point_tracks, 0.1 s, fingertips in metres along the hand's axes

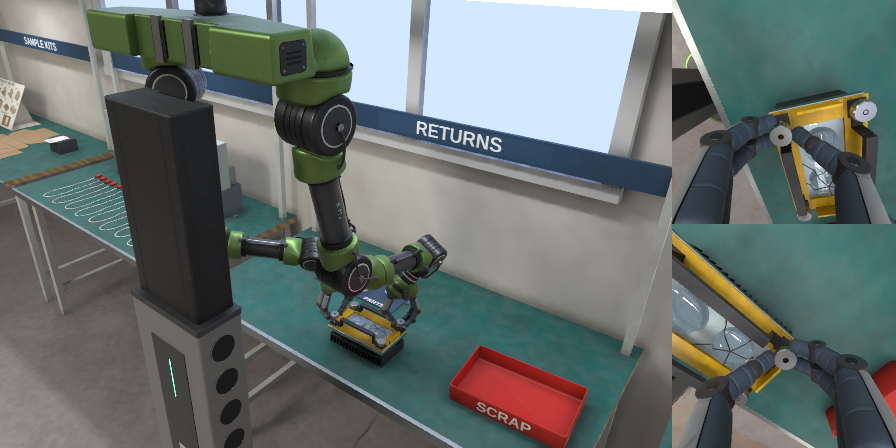R 187 281 1609, 0 89 45, 99 -7 13, 16, tips 0 -17 145, 12 15 146, -12 17 146. L -2 264 1642, 0 89 45, 85 -24 47, 17, tips 0 16 145, 12 -17 147, -12 -18 146. Base. Camera 1862, 0 -89 -45
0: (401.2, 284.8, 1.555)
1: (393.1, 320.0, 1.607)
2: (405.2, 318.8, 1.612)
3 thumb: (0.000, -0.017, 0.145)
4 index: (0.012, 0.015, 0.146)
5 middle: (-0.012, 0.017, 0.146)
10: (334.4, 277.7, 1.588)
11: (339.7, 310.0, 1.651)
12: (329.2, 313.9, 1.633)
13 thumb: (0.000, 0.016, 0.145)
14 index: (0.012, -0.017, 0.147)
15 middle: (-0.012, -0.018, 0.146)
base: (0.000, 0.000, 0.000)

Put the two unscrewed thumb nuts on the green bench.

0: (401.1, 281.1, 1.543)
1: (397.1, 315.5, 1.600)
2: (404.2, 314.7, 1.602)
3 thumb: (0.000, -0.012, 0.143)
4 index: (0.012, 0.012, 0.145)
5 middle: (-0.012, 0.011, 0.144)
10: (335.1, 269.8, 1.586)
11: (338.3, 303.0, 1.646)
12: (332.1, 305.4, 1.635)
13 thumb: (0.000, 0.008, 0.142)
14 index: (0.012, -0.007, 0.144)
15 middle: (-0.012, -0.009, 0.143)
